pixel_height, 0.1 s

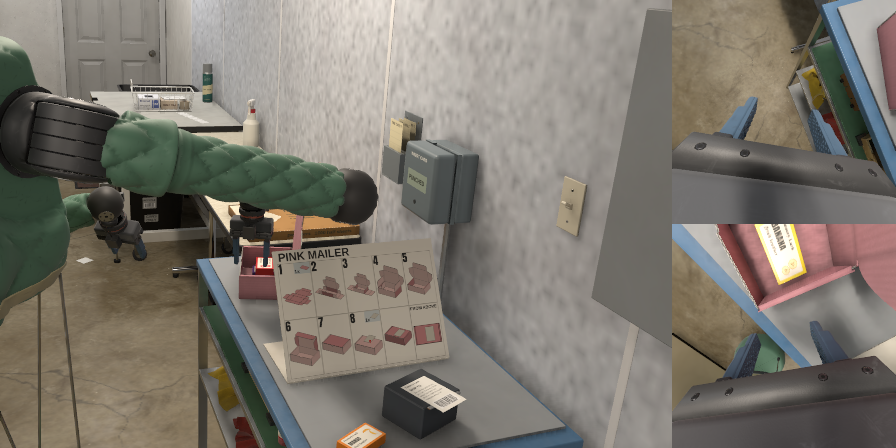R -185 754 1846, 0 100 1, 100 0 -9, 68. L -519 752 1857, 10 82 57, 98 2 -20, 70. Base. Camera 893, 2 33 95, 100 -6 0

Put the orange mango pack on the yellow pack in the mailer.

R246266144499506500500 L128250142500500500500 B500500500
